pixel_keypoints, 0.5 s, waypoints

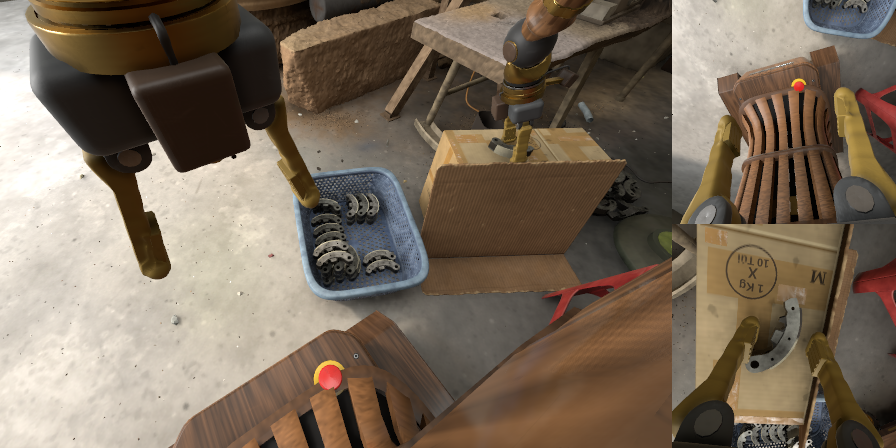R 376 -165 613, 33 59 74, -6 79 -61, 53. L -74 -4 212, -1 60 80, 84 -43 33, 100. Camera 660, 1 -60 -80

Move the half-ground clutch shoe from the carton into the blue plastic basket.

R683305500673376481678390521 L317216503
